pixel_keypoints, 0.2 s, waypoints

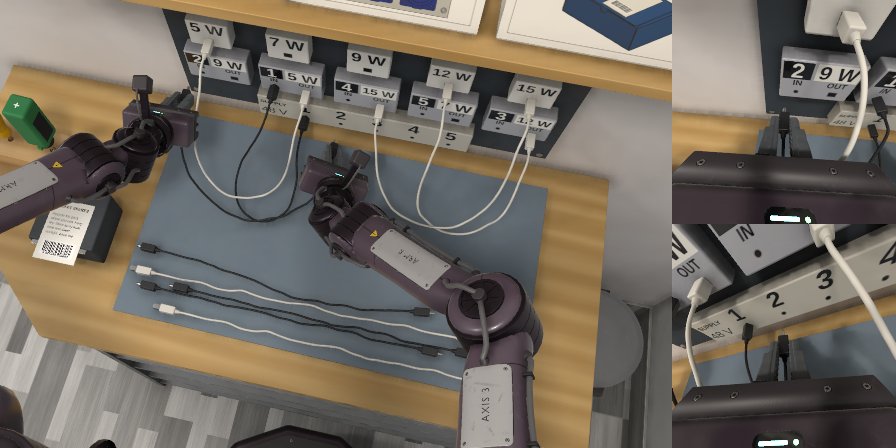R -6 -127 1235, -2 -59 80, 92 31 25, 13. L -267 -214 1171, 17 -54 82, 98 19 -8, 13. Base. Camera 1202, 0 -36 -93

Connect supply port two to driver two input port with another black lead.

R499439504493384505503389502 L328350503360308504349305503 B500500500
